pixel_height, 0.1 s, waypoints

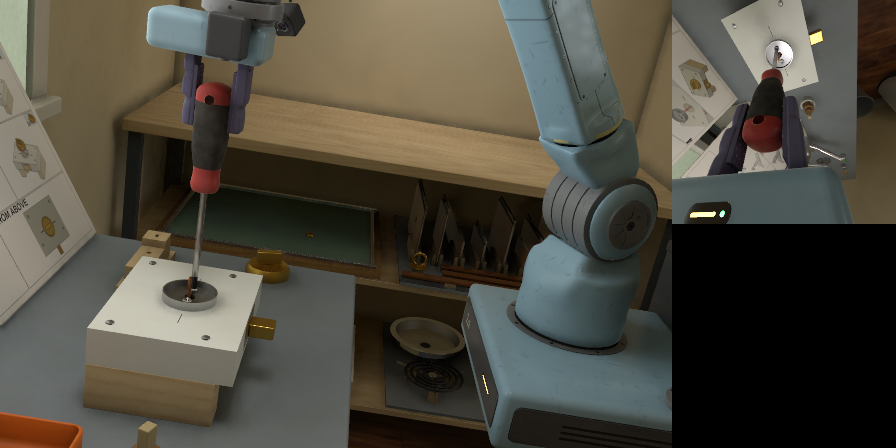R -73 152 687, -1 100 3, 98 1 -18, 31. Camera 411, 5 33 94, 99 -16 0

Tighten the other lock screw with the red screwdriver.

R226120257499551499469
